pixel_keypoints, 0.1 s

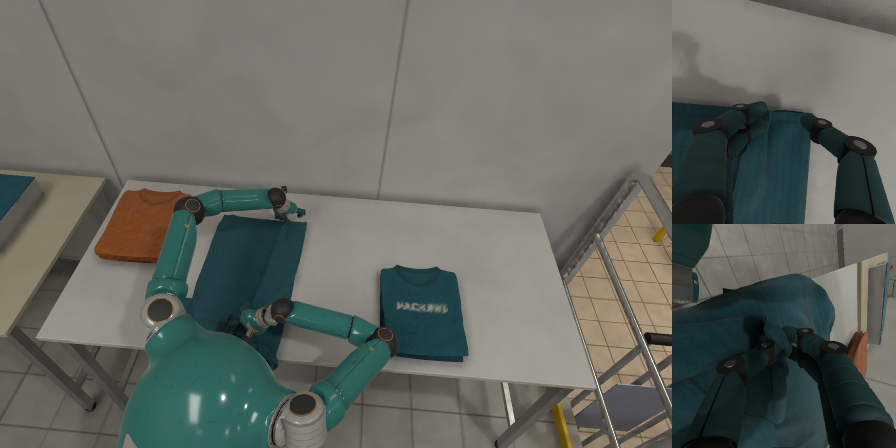R -336 340 1384, -78 39 50, -60 -71 -38, 0, tips 0 -7 146, 12 5 148, -12 5 147. L -173 -33 1727, 15 24 96, 99 -4 -15, 36, tips 0 27 145, 12 -26 147, -12 -26 147. Base. Camera 1332, 4 -67 -74

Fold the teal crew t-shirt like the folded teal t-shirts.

R419646506396664506392658506t500531480i500473484m500476486 L448474500462486501450486500t500500500i500500500m500500500 B500500500
